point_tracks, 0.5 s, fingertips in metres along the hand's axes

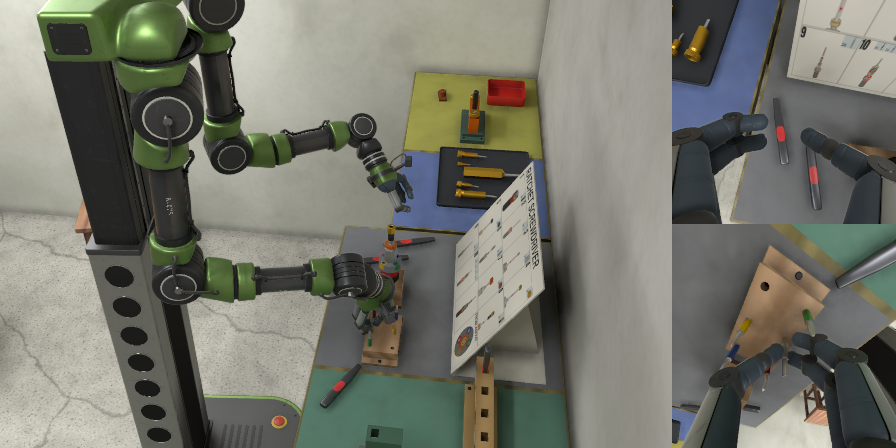R 86 228 1812, -1 66 75, -89 35 -31, 4, tips 0 -9 145, 12 17 147, -12 8 146. L 190 -48 2049, 59 65 49, -4 62 -78, 32, tips 0 25 130, 12 -24 131, -12 -24 131. Base. Camera 2223, -2 -78 -62
0: (374.7, 291.0, 1.722)
1: (377.0, 319.7, 1.816)
2: (368.0, 323.8, 1.809)
3 thumb: (0.000, -0.009, 0.145)
4 index: (0.012, 0.017, 0.147)
5 middle: (-0.012, 0.008, 0.146)
10: (382.1, 173.4, 1.991)
11: (408.2, 210.7, 2.029)
12: (407.6, 198.7, 2.069)
13 thumb: (0.000, 0.025, 0.130)
14 index: (0.012, -0.024, 0.131)
15 middle: (-0.012, -0.024, 0.131)
base: (0.000, 0.000, 0.000)

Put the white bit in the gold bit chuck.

0: (375.0, 283.5, 1.709)
1: (376.5, 313.2, 1.803)
2: (368.9, 316.5, 1.797)
3 thumb: (0.000, -0.006, 0.144)
4 index: (0.012, 0.017, 0.146)
5 middle: (-0.012, 0.003, 0.144)
10: (382.1, 173.4, 1.991)
11: (408.2, 210.6, 2.029)
12: (407.5, 198.6, 2.069)
